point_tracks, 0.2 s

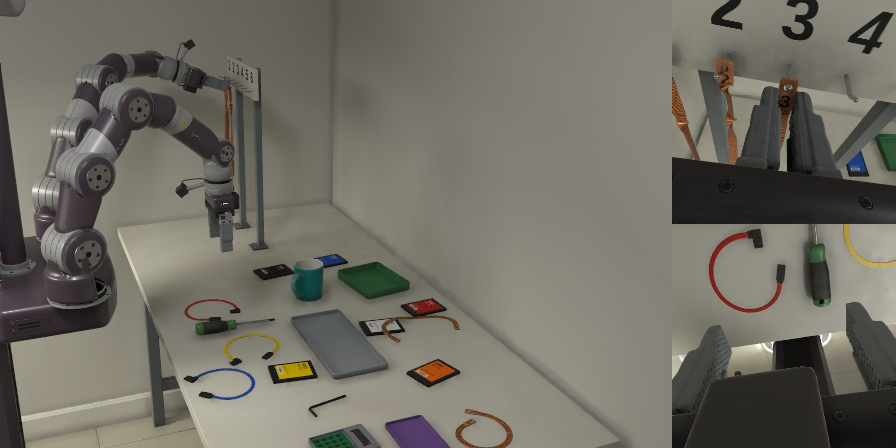R -283 38 1922, -1 94 34, 39 32 -86, 94. L -343 -422 2385, 87 20 46, 38 33 -86, 12. Base. Camera 923, 1 -94 -34
0: (218.0, 191.8, 1.881)
1: (214.0, 230.7, 1.971)
2: (226.1, 246.4, 1.873)
10: (184.8, 73.2, 2.330)
11: (223.7, 85.6, 2.371)
12: (221.0, 83.7, 2.399)
base: (0.000, 0.000, 0.000)

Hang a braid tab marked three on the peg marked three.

0: (218.0, 191.8, 1.881)
1: (213.9, 230.7, 1.971)
2: (226.1, 246.4, 1.873)
10: (186.5, 74.4, 2.333)
11: (224.8, 86.3, 2.379)
12: (223.1, 85.1, 2.396)
